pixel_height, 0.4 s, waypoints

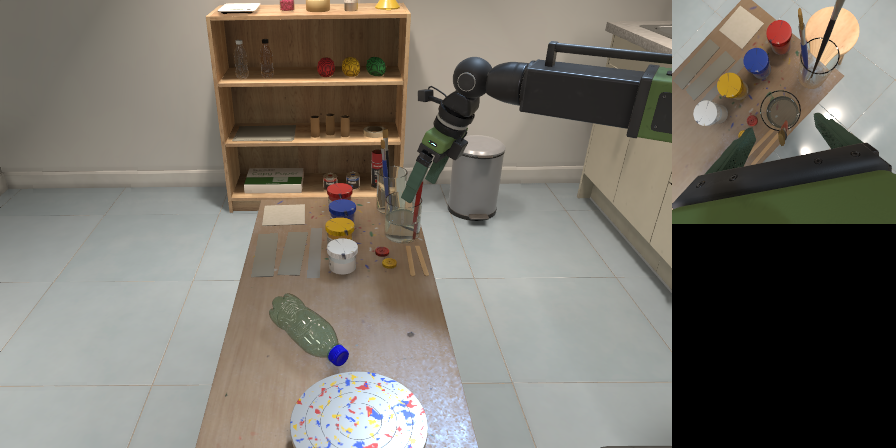R 172 513 1065, -29 94 19, 56 1 83, 100. Camera 644, -1 49 87, 100 1 0

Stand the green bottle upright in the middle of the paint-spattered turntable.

R423200130499504499500
